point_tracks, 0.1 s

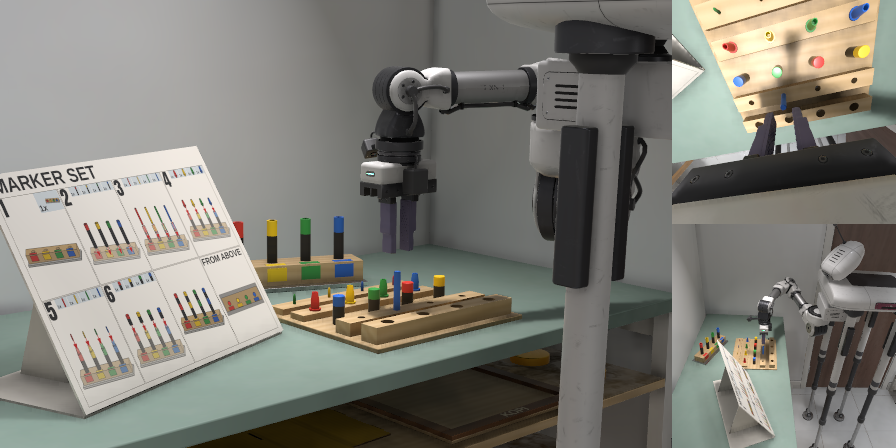R 91 28 1624, -1 99 17, 76 -10 64, 24. Base. Camera 429, 1 -99 -17
0: (398.2, 160.6, 1.604)
1: (385.9, 244.1, 1.610)
2: (407.7, 240.6, 1.638)
base: (0.000, 0.000, 0.000)

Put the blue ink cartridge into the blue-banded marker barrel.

0: (398.0, 168.7, 1.606)
1: (385.8, 252.0, 1.611)
2: (407.6, 248.5, 1.639)
